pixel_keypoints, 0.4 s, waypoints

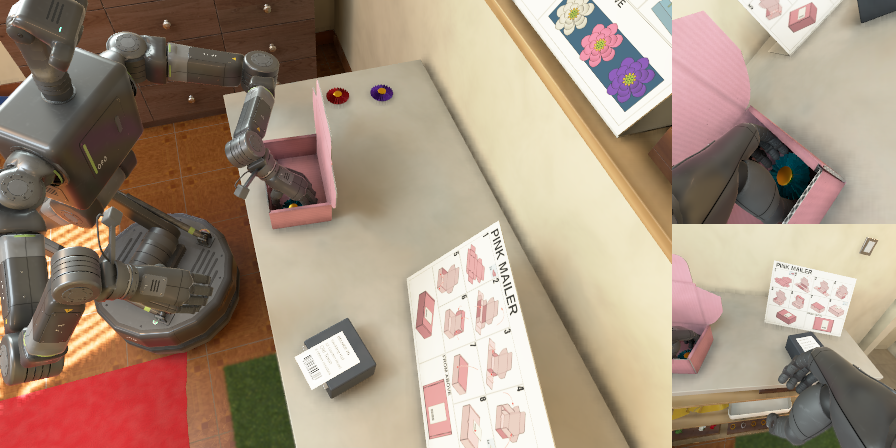R -282 109 936, 9 13 99, 98 17 -11, 41, tips 15 19 124, 21 75 125, 4 75 125, -13 75 122, -27 77 109. L -113 -40 1270, -1 52 85, -98 -18 10, 61, tips 15 -8 124, 21 -84 125, 4 -85 125, -12 -78 122, -27 -81 109. Base. Camera 1878, 1 -53 -85

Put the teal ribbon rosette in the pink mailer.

R327580500338578500370588500t500500500i500500500m500500500r500500500 L453434500440471500473480499t500506500i500492500m500493500r500488500l500490500 B500500500
